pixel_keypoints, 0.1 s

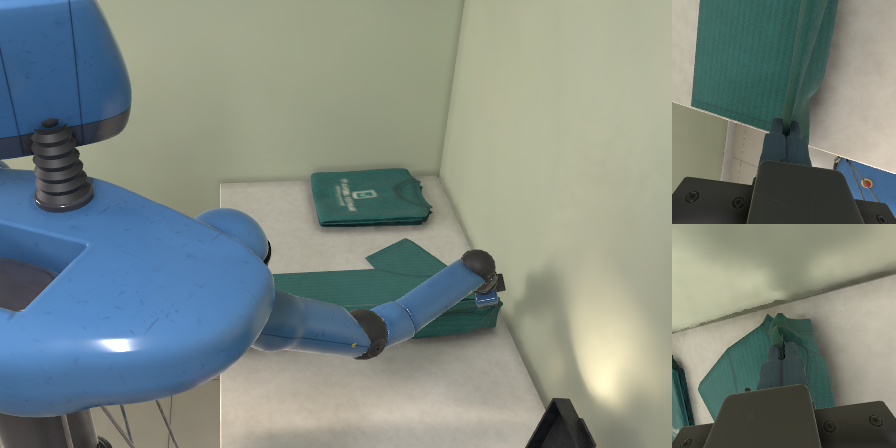R 367 179 1724, 29 39 87, 10 89 -44, 5. L -228 205 1648, 18 47 86, 11 86 -49, 5. Base. Camera 2049, 4 -81 -58

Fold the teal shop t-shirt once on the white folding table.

R646597497650615496652625498 L385611498401653496401633498 B500500500
